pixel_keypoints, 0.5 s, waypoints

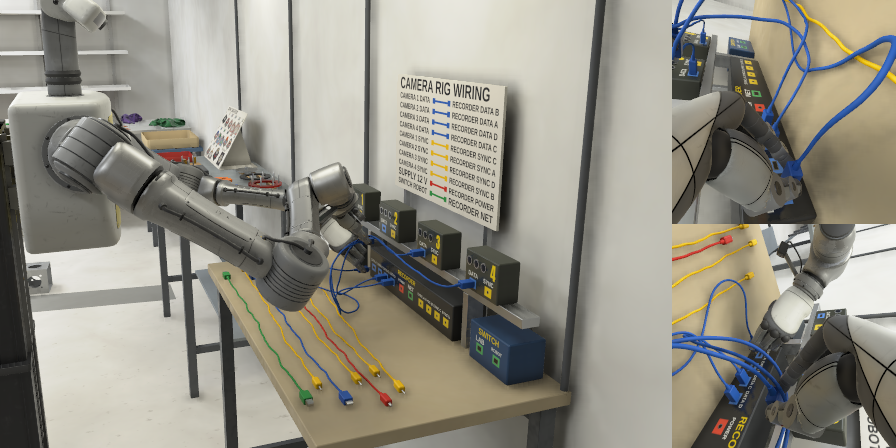R 67 34 1663, 61 68 42, -34 -25 91, 4, tips 16 36 135, 17 64 136, 7 49 68, -11 47 60. L 67 115 1873, 61 68 40, -34 -22 91, 4, tips 16 -37 134, 19 -65 136, 7 -49 67, -11 -47 60. Base. Camera 652, 0 -96 -27

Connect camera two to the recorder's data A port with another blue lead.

R497469499529522501526519497t502521493i504480493m500500500r500500500 L496517500522561498524564502t502484495i501518494m500500500r500501500
